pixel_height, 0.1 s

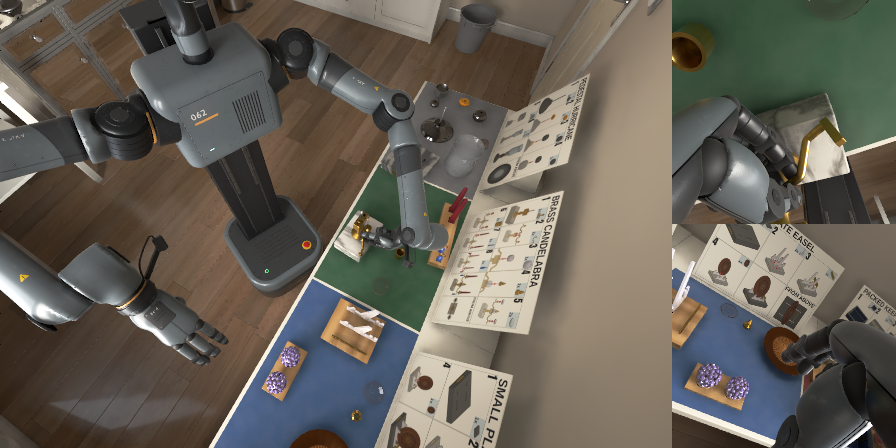R -280 673 109, 0 100 0, 78 0 -63, 96, tips 17 -13 122, 29 106 123, 6 107 125, -18 107 121. L 91 911 420, -93 16 33, -22 -96 -15, 3, tips 16 -37 123, 24 -56 125, 6 -56 124, -14 -43 57. Base. Camera 996, 0 89 45, 100 0 0

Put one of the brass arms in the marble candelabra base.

R198325323t500500500i500500500m500500500r500500500 L366235089500500500497t502484494i499510496m500507497r500501501 B500500500
